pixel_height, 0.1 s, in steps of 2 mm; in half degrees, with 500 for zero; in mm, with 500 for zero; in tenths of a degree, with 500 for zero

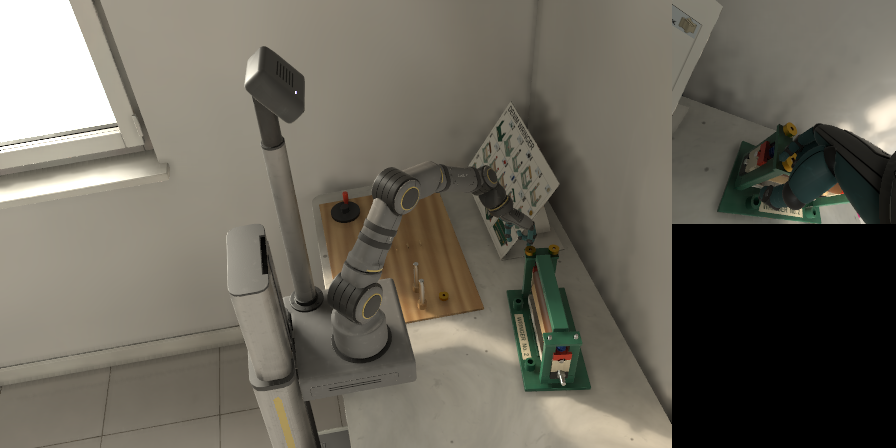R 334 1342 1337, 0 100 0, 89 0 -46, 25, tips 13 12 104, 13 62 105, 5 37 62. Base. Camera 2283, -8 67 73, 99 12 0

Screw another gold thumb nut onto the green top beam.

R528243474500498500503t500500500i500507501m500500500 B500500500
